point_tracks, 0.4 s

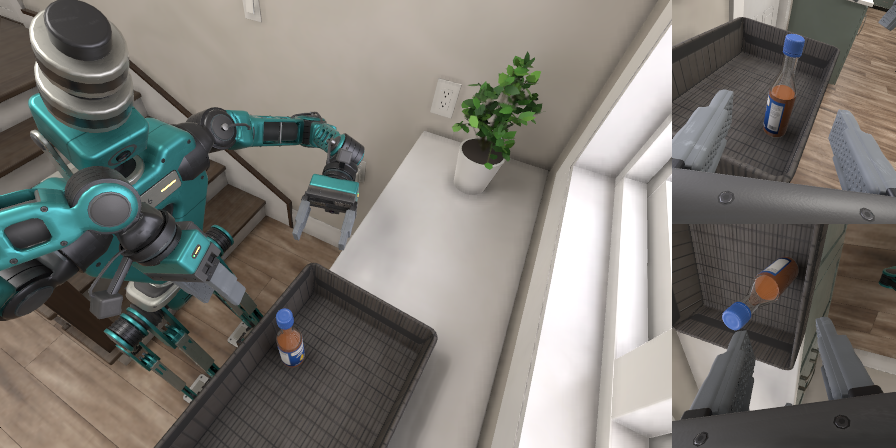R -173 101 525, 37 61 70, -90 4 44, 50. L -30 24 666, -26 86 -44, -97 -21 15, 78. Camera 1606, 1 -64 -77
0: (161.1, 245.3, 0.441)
1: (237.2, 292.1, 0.509)
2: (201.5, 290.1, 0.540)
10: (335.1, 184.2, 0.719)
11: (294.3, 230.2, 0.673)
12: (344.0, 241.4, 0.658)

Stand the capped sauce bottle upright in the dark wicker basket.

done
